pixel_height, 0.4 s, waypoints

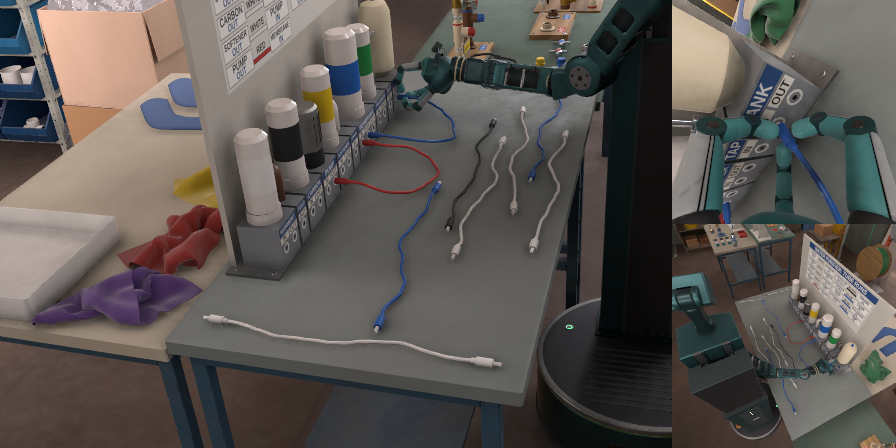R 70 808 1991, -80 53 29, 50 85 -18, 19, tips 0 -16 135, 16 9 135, -17 10 135. Base. Camera 850, -6 50 86, 99 12 0

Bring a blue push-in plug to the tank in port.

R405096042501500504501t500495501i500500500m501500500 B500500500
